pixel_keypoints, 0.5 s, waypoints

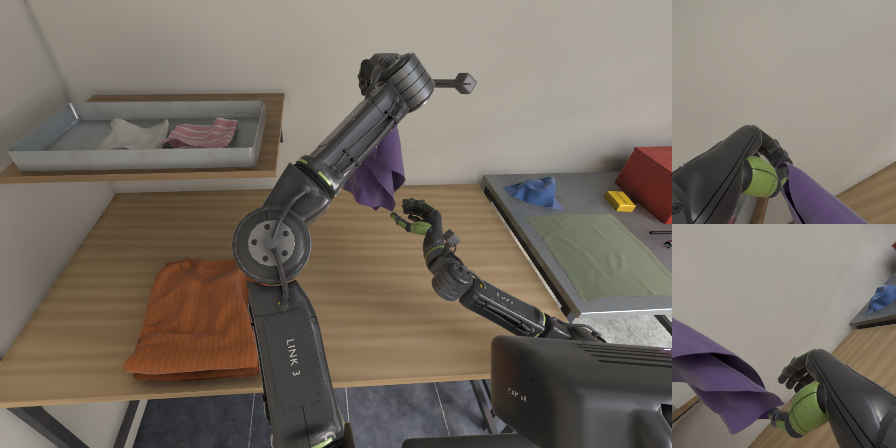R 162 -34 886, -75 -42 51, 65 -59 48, 35, tips 15 22 124, 21 72 125, 4 72 125, -13 72 122, -27 74 109. L 98 -254 723, -5 24 97, 5 97 -23, 0, tips 15 -49 120, 20 -57 125, 4 -55 124, -13 -52 122, -28 -54 110. Base. Camera 777, 1 -76 -65

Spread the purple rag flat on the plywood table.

R597502517548482515562462518t500501500i500499500m500499500r500499500l500500500 L560250500t503482490i499517493m500504498r500499500l500500500 B500500500
